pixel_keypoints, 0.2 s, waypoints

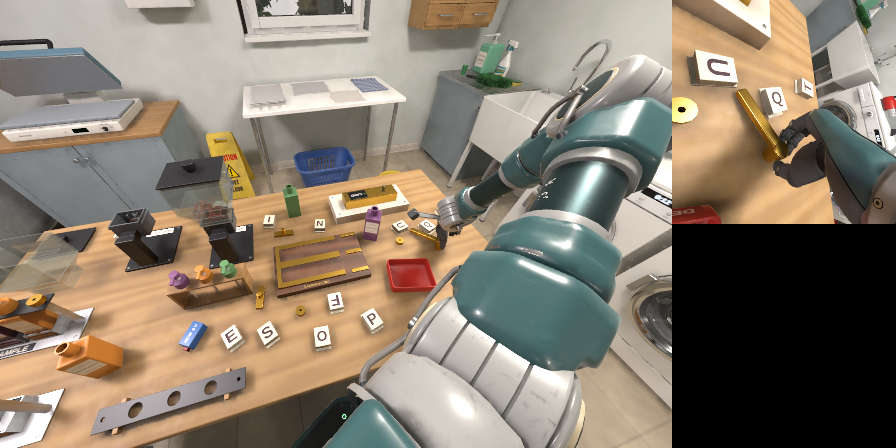R 360 63 762, 18 80 57, 36 -60 72, 16, tips 12 31 124, 23 67 126, 6 57 123, -10 43 56, -22 42 51. Base. Head -41 47. Camera 635, 0 -68 -73

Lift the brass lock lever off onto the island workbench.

R608483500604532495604519505t500498499i499503499m500504500r500500500l501499501 B500500500
